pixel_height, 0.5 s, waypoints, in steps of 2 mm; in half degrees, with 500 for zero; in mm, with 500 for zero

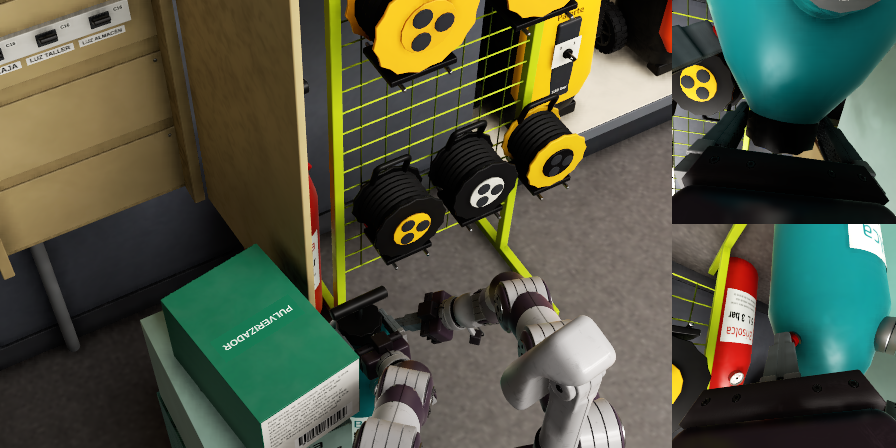R 105 1969 1305, -75 62 23, -15 18 -97, 0. L 18 1891 1248, -45 25 86, -89 0 -46, 93. Camera 2363, -1 78 63, 100 2 0

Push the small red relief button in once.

R399325195500499499500 L359328234499501499491
